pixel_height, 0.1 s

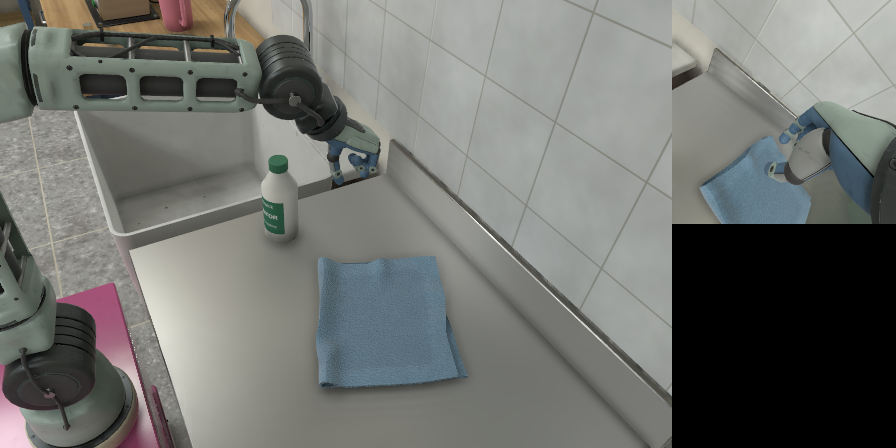R 40 499 672, 0 100 0, 91 0 41, 16, tips 13 19 104, 13 60 105, 6 36 62, -9 34 56, -18 33 50. Camera 719, 2 67 74, 100 -3 0

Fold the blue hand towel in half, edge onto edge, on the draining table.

done
